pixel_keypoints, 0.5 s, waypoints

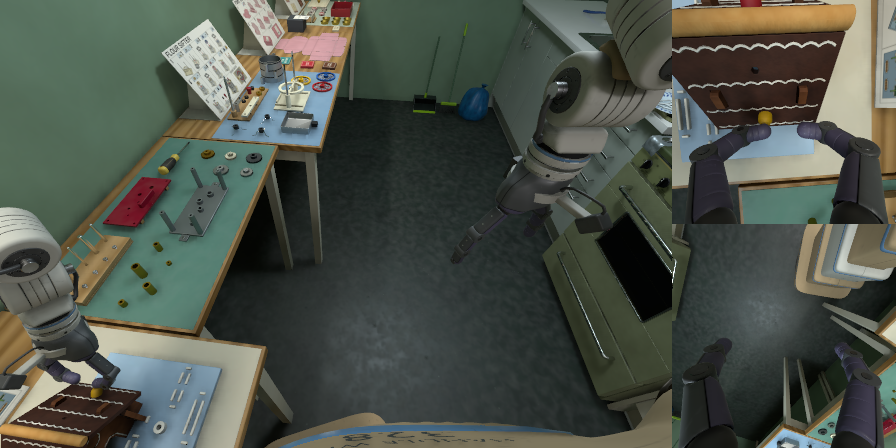R 247 28 455, 0 65 76, -93 28 -24, 123, tips 0 -70 146, 0 70 147. L -439 284 522, -9 87 49, -99 -14 6, 26, tips 0 22 130, 0 -21 130. Base. Camera 674, 0 -65 -76

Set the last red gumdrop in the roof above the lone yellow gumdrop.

R697438500692507499621546502t500500500 L217638452231707463259714461i500499501
